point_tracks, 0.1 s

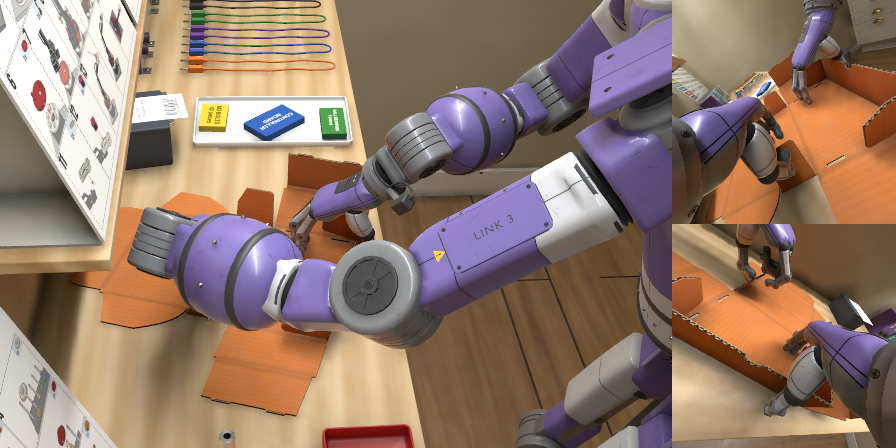R -1 44 1386, -2 78 62, -97 -16 18, 89, tips 15 -4 124, 22 99 125, 5 100 125, -12 99 122. L -153 74 1300, 2 65 76, -23 74 -63, 9, tips 17 -30 107, 18 -65 107, 6 -43 74, -10 -40 66. Base. Camera 909, 4 -78 -62
0: (336.1, 186.1, 1.311)
1: (371.4, 259.8, 1.376)
2: (298.2, 247.0, 1.396)
3: (0.015, -0.004, 0.124)
4: (0.022, 0.099, 0.125)
5: (0.005, 0.100, 0.125)
6: (-0.012, 0.099, 0.122)
10: (212.0, 219.5, 1.209)
11: (218.6, 286.1, 1.291)
12: (225.3, 269.2, 1.309)
13: (0.017, -0.030, 0.107)
14: (0.018, -0.065, 0.107)
15: (0.006, -0.043, 0.074)
16: (-0.010, -0.040, 0.066)
base: (0.000, 0.000, 0.000)

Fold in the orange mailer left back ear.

0: (334.0, 198.8, 1.325)
1: (371.8, 268.8, 1.386)
2: (309.1, 262.8, 1.408)
4: (0.022, 0.098, 0.125)
5: (0.007, 0.086, 0.129)
10: (217.4, 221.1, 1.236)
11: (223.5, 286.6, 1.317)
12: (230.4, 269.0, 1.337)
13: (0.016, -0.028, 0.108)
15: (0.006, -0.043, 0.075)
